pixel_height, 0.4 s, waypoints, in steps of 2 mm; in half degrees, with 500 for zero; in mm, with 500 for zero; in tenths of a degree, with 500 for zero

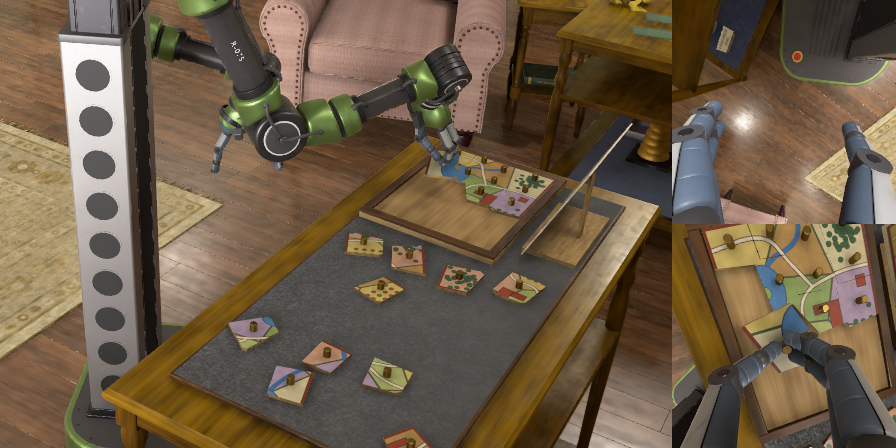R 272 932 1820, 32 94 14, 73 -15 -67, 3, tips 0 -11 145, 12 8 146, -12 11 146. L -140 1087 2024, 16 99 -1, -99 16 4, 126, tips 0 75 145, 12 -74 147, -12 -74 147. Base. Camera 1826, 3 52 85, 100 -6 0

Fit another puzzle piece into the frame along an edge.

R442148431490533539497t500503499i500499500m500497499 L246164369500500500500 B500501500
